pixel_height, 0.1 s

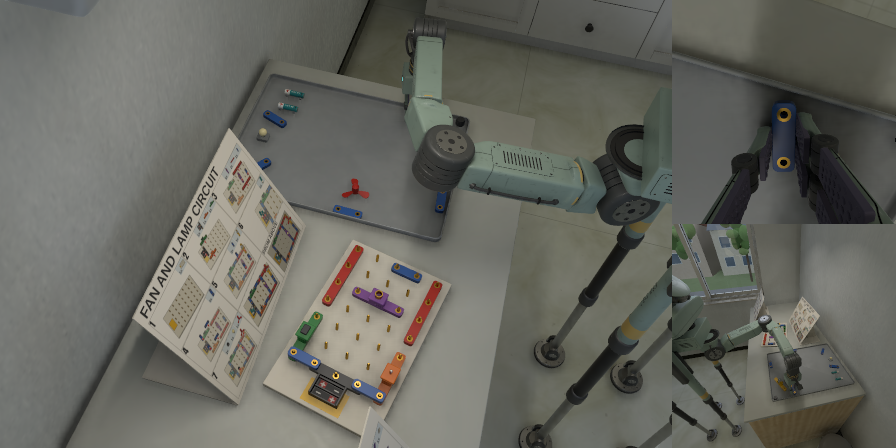R 227 1202 1176, 0 100 0, 100 0 -1, 19. Base. Camera 1227, 2 82 58, 100 -3 0

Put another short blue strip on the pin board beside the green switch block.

R414111036500500500492
